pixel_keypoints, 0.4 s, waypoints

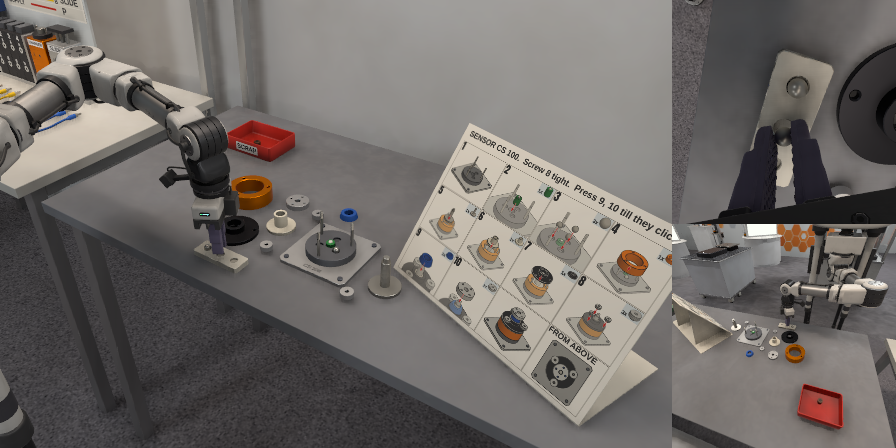R -224 39 1105, 0 82 57, 6 -57 82, 12. Base. Camera 693, 0 -82 -57

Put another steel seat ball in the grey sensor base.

R403423485408512488411500484 B500500500
